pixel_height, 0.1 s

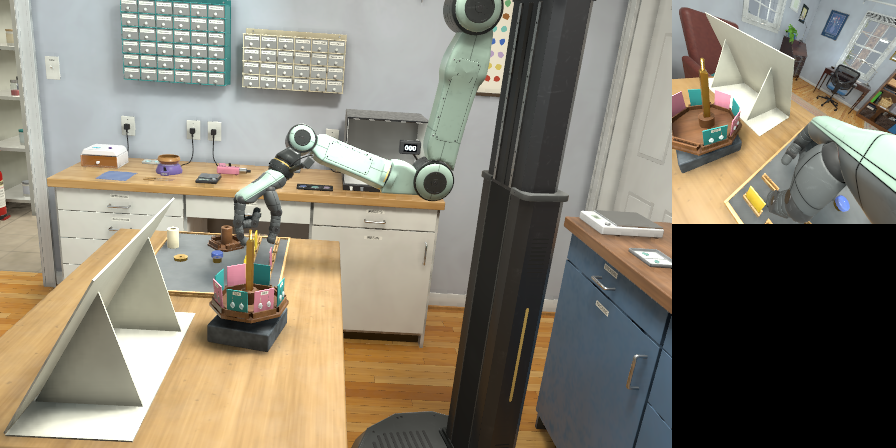R -158 465 1281, 10 97 -22, -94 2 -34, 28, tips 19 24 148, 20 89 150, 8 52 89, -14 48 79. Base. Camera 601, 2 31 95, 100 -6 0

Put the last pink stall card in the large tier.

R259236131504473502499t500500500i500500500m500500499r500500500 B500500500
